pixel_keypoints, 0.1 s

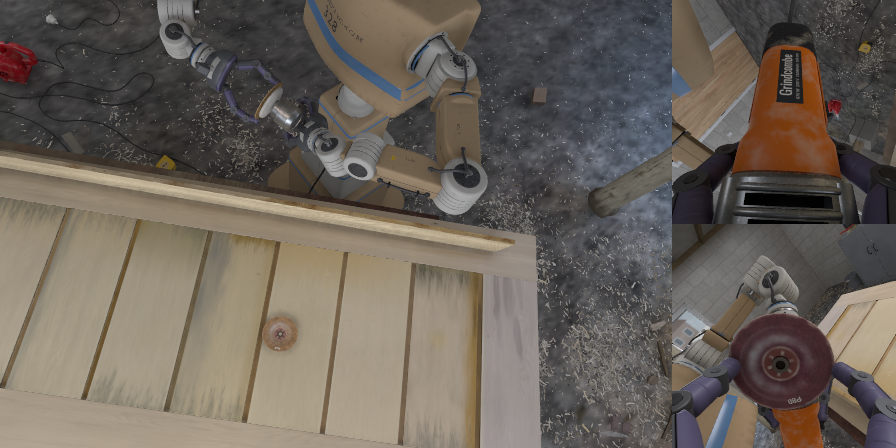R -163 -281 1097, 82 57 1, -52 74 43, 83, tips 0 -48 146, 0 51 147. L -104 -268 1196, -44 -53 72, -53 81 27, 51, tips 0 36 145, 0 -31 147. Camera 2216, 10 -37 -93

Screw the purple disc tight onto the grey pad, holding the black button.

R384267500437287503419337498t500501500i500499500 L477364496452351495462320498t500464487i500550473
